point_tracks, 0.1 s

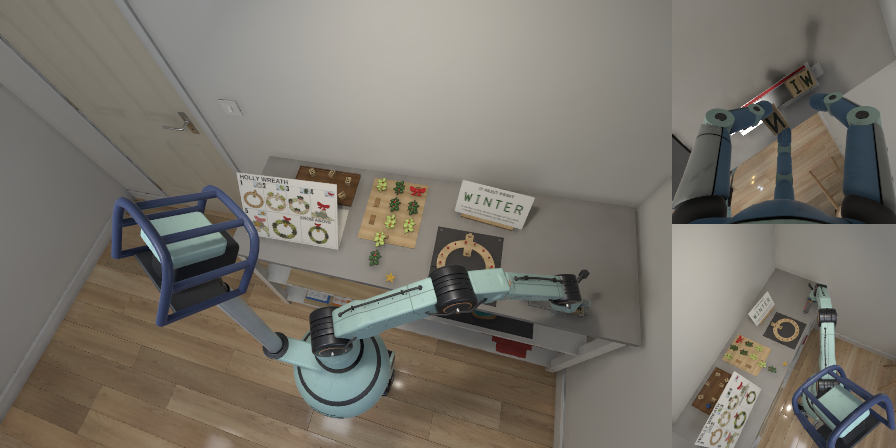R 747 253 1239, 49 29 82, 21 87 -44, 43, tips 0 -24 147, 36 20 147, -20 12 146. Base. Camera 2266, -17 -47 -87
0: (563.0, 295.2, 1.141)
1: (558.5, 291.2, 1.253)
2: (567.7, 309.6, 1.225)
3: (0.000, -0.024, 0.147)
4: (0.036, 0.020, 0.147)
5: (-0.020, 0.012, 0.146)
base: (0.000, 0.000, 0.000)

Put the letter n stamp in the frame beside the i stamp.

0: (568.0, 295.0, 1.143)
1: (564.5, 293.0, 1.252)
2: (571.4, 307.0, 1.231)
3: (0.000, -0.016, 0.144)
5: (-0.013, 0.002, 0.142)
